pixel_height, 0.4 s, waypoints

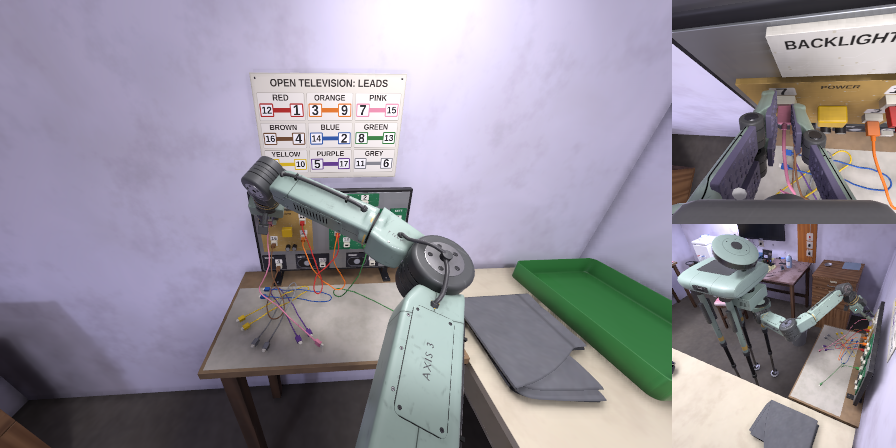R -203 300 620, -23 71 67, 97 20 12, 13. Base. Head -3 27. Camera 566, 0 45 89, 100 0 0

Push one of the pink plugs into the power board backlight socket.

R269219265500500500487 B500500500
